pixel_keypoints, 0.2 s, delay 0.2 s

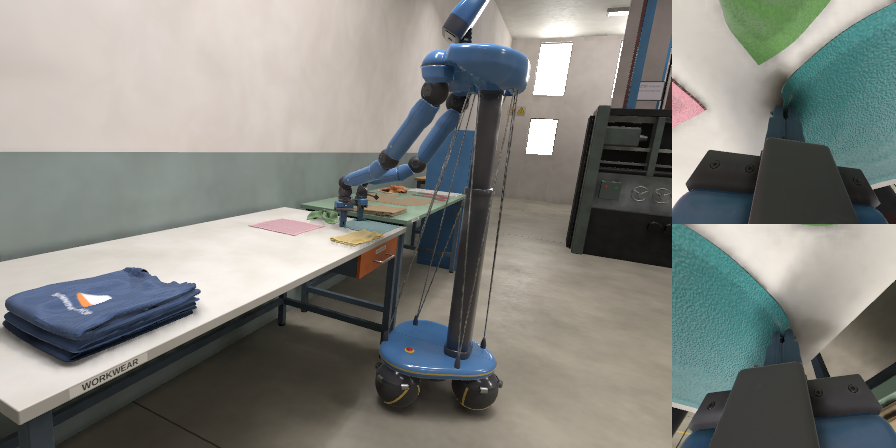R 137 -30 2402, -7 98 21, -28 -22 93, 4. L 35 0 2224, -7 98 20, 96 1 30, 5. Base. Camera 1266, 7 -98 -20

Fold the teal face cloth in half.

R524461498523492501523491495 L508467501508500500506500502 B500500500
